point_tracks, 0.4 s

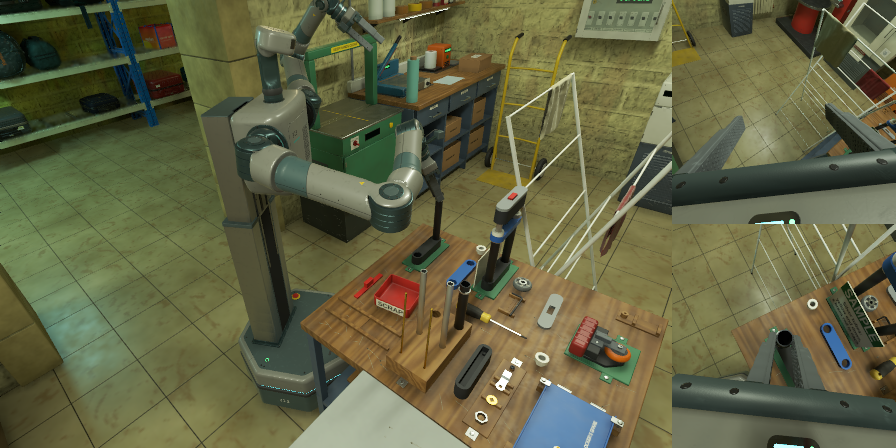R 342 -97 1306, 47 68 56, 21 53 -82, 24. L 158 -733 1577, 79 53 31, 24 21 -95, 128. Base. Camera 1709, -7 -83 -56
0: (424.3, 167.2, 1.238)
1: (433.9, 191.2, 1.324)
2: (439.4, 197.3, 1.288)
10: (350.8, 22.6, 1.540)
11: (380.0, 38.5, 1.507)
12: (368.0, 46.9, 1.648)
base: (0.000, 0.000, 0.000)

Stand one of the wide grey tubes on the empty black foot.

0: (424.1, 170.2, 1.245)
1: (434.3, 194.5, 1.326)
2: (438.5, 199.3, 1.298)
10: (350.8, 22.7, 1.540)
11: (380.0, 38.5, 1.507)
12: (368.0, 46.9, 1.648)
